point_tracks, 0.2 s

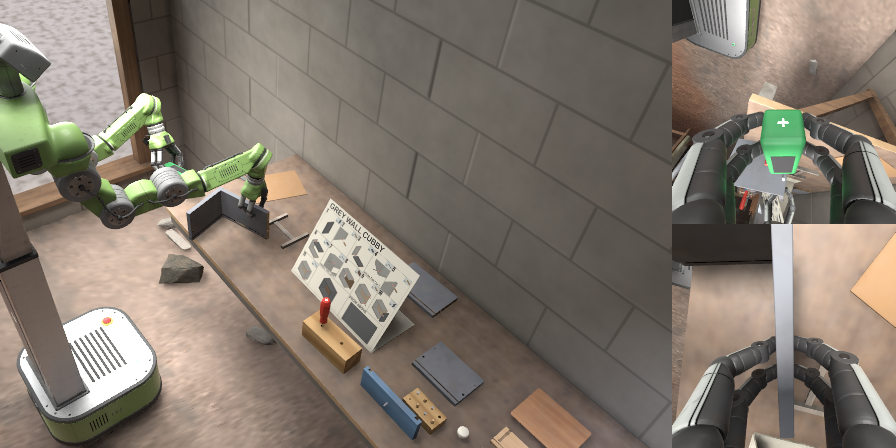R -304 -50 2147, -19 67 71, 53 -54 65, 8, tips 19 -10 145, 18 13 146, -18 13 146, -18 -10 146. L -631 -207 2286, 25 91 33, 52 -41 75, 35, tips 19 24 146, 18 -27 145, -18 -26 146, -18 25 146. Base. Camera 2340, 8 -73 -67
0: (253.7, 185.2, 2.062)
1: (248.1, 211.2, 2.138)
2: (252.9, 207.1, 2.156)
3: (0.019, -0.010, 0.145)
4: (0.018, 0.013, 0.146)
5: (-0.018, 0.013, 0.146)
6: (-0.018, -0.010, 0.146)
10: (159.2, 138.9, 2.247)
11: (175.2, 166.6, 2.306)
12: (164.8, 171.4, 2.266)
13: (0.019, 0.024, 0.146)
14: (0.018, -0.027, 0.145)
15: (-0.018, -0.026, 0.146)
16: (-0.018, 0.025, 0.146)
base: (0.000, 0.000, 0.000)

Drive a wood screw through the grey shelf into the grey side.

0: (253.6, 184.9, 2.061)
1: (248.6, 210.4, 2.140)
2: (252.1, 207.5, 2.153)
3: (0.018, 0.023, 0.123)
4: (0.018, -0.034, 0.110)
5: (-0.018, -0.034, 0.109)
6: (-0.018, 0.036, 0.108)
10: (159.0, 138.6, 2.247)
11: (173.7, 166.9, 2.300)
12: (166.1, 170.5, 2.271)
13: (0.018, -0.014, 0.125)
14: (0.018, 0.023, 0.116)
15: (-0.017, 0.024, 0.115)
16: (-0.018, -0.024, 0.115)
